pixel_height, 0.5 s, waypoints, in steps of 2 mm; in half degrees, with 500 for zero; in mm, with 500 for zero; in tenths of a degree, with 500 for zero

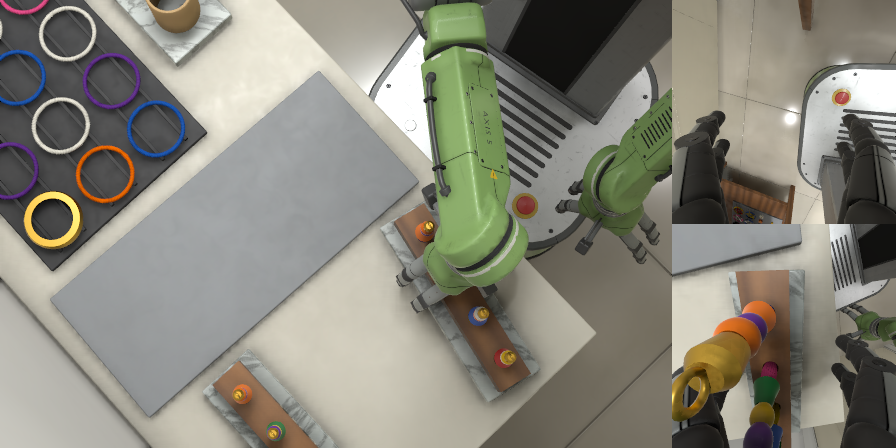R 146 1328 140, 1 100 0, 86 -1 51, 116, tips 18 -66 147, 18 66 147, -18 66 147, -18 -66 147. L 427 1681 245, 18 98 -10, -79 20 57, 126, tips 18 74 147, 18 -74 147, -18 -74 147, -18 74 147. Base. Camera 2146, 0 99 14, 100 0 0

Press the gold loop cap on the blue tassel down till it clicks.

R436231414500500500499t500501500i500499500m500500500r500500500 L606222232500500500500 B500500500
